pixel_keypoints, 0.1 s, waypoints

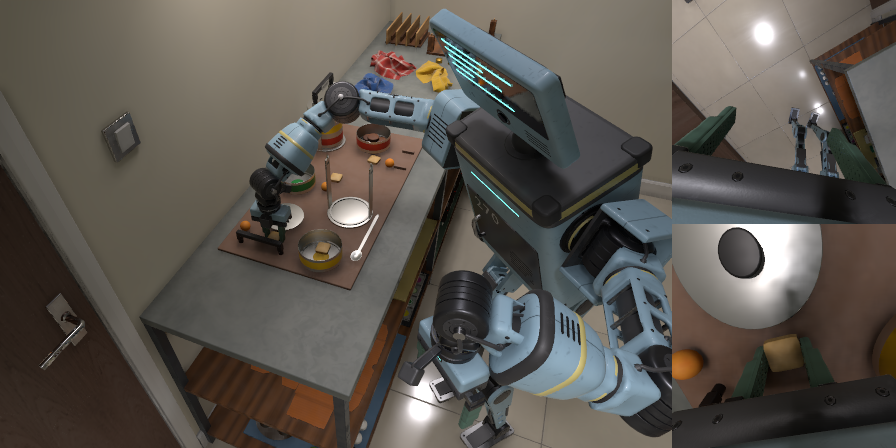R -187 38 1497, 4 72 69, 95 19 -25, 37. L 170 255 764, 4 72 69, -40 -62 67, 110. Base. Camera 1077, -4 -72 -69

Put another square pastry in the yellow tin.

R434458475431501475446506477 L616678500585691500630796499 B500500500
